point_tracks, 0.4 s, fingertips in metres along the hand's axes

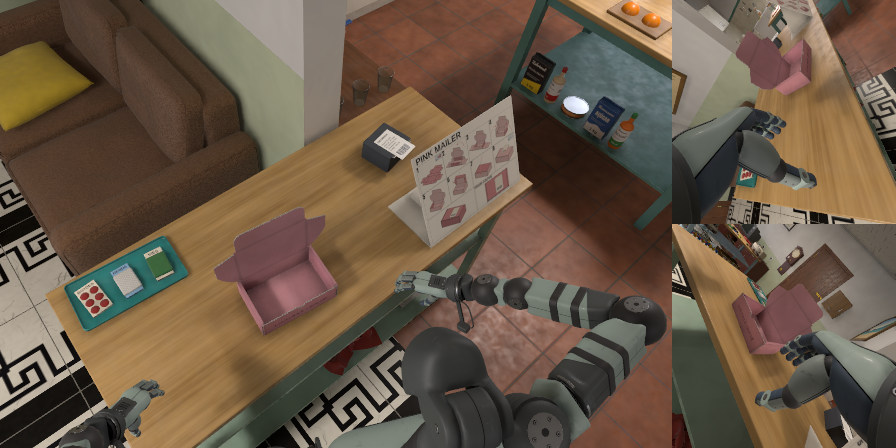R 185 178 1259, -36 40 84, -85 -50 -13, 61, tips 12 2 104, 18 76 105, 3 76 105, -10 76 102. L -395 395 1067, -2 49 87, -35 81 -47, 74, tips 13 4 104, 18 -83 106, 3 -83 105, -11 -83 102. Base. Camera 2120, 5 -55 -83
0: (435.4, 280.1, 1.158)
1: (423.3, 302.5, 1.265)
2: (396.0, 286.7, 1.254)
3 thumb: (0.012, 0.002, 0.104)
4 index: (0.018, 0.076, 0.105)
5 middle: (0.003, 0.076, 0.105)
6 ring: (-0.010, 0.076, 0.102)
10: (128.0, 400.1, 0.962)
11: (135.0, 433.6, 1.045)
12: (158.6, 389.3, 1.089)
13 thumb: (0.013, 0.004, 0.104)
14 index: (0.018, -0.083, 0.106)
15 middle: (0.003, -0.083, 0.105)
16 ring: (-0.011, -0.083, 0.102)
base: (0.000, 0.000, 0.000)

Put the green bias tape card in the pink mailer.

0: (435.0, 280.3, 1.157)
1: (423.0, 302.7, 1.264)
2: (395.5, 286.8, 1.253)
3 thumb: (0.013, 0.002, 0.104)
6 ring: (-0.010, 0.077, 0.102)
10: (127.5, 400.6, 0.962)
11: (134.5, 434.0, 1.044)
12: (158.2, 389.7, 1.089)
base: (-0.008, 0.097, -0.244)
